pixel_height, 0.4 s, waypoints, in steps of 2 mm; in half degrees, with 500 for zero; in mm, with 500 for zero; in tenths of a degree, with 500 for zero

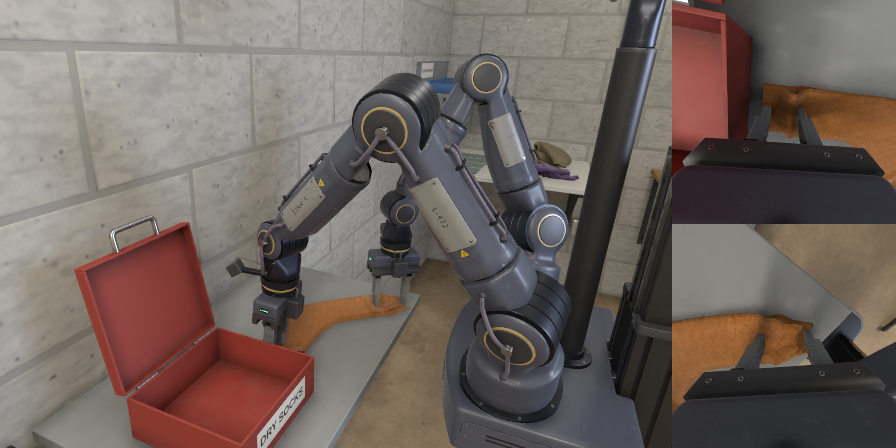R 142 540 961, -2 100 0, 97 2 24, 56. L -100 525 748, -8 100 3, 33 0 94, 36. Base. Camera 1355, 1 35 94, 100 -3 0

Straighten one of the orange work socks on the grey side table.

R389299406499500503478 L274313451497501493509 B500500500
